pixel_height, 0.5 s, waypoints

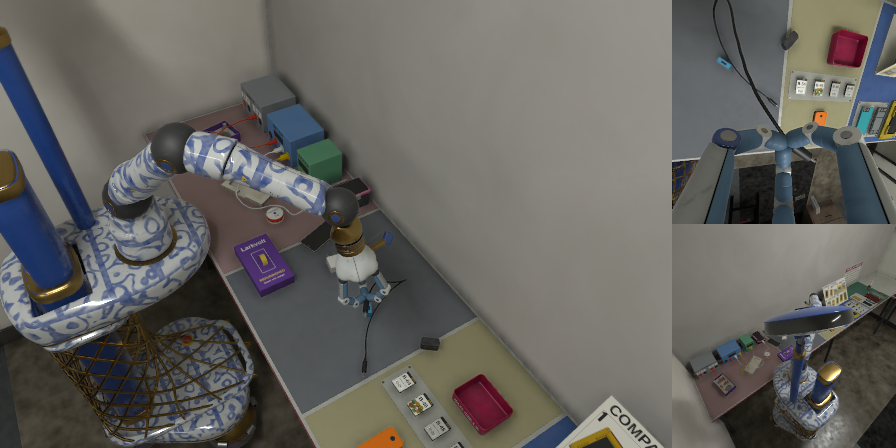R 66 941 661, 23 96 -17, 10 -19 -98, 0, tips 0 -4 131, 9 5 131, -7 3 131. Base. Camera 1180, 0 73 69, 100 0 0

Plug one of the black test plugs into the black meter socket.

R375262362479465481504t500513489i482489484m518491484 B500500500
